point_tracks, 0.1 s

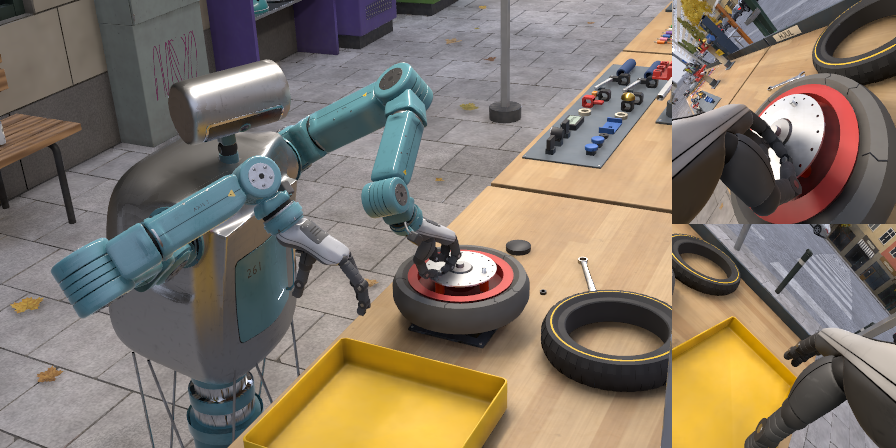R -9 116 1484, 8 89 44, 89 14 -43, 96, tips 15 -12 123, 21 106 124, 4 106 125. L 200 101 1818, 8 90 43, -83 30 -48, 2, tips 17 -34 106, 18 -57 108, 7 -44 63. Base. Camera 1020, -8 -90 -44
0: (323.1, 228.8, 1.431)
1: (297.3, 290.1, 1.510)
2: (362.3, 302.8, 1.459)
3: (0.015, -0.012, 0.123)
4: (0.021, 0.106, 0.124)
5: (0.004, 0.106, 0.125)
10: (436.0, 219.5, 1.766)
11: (433.5, 277.1, 1.813)
12: (442.3, 273.4, 1.823)
13: (0.017, -0.034, 0.106)
14: (0.018, -0.057, 0.108)
15: (0.007, -0.044, 0.063)
base: (0.000, 0.000, 0.000)

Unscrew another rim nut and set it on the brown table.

0: (322.7, 228.6, 1.431)
1: (297.1, 289.9, 1.509)
2: (362.1, 302.5, 1.459)
10: (435.3, 220.0, 1.765)
11: (434.0, 277.6, 1.811)
12: (440.0, 273.3, 1.824)
13: (0.017, -0.038, 0.104)
14: (0.019, -0.054, 0.106)
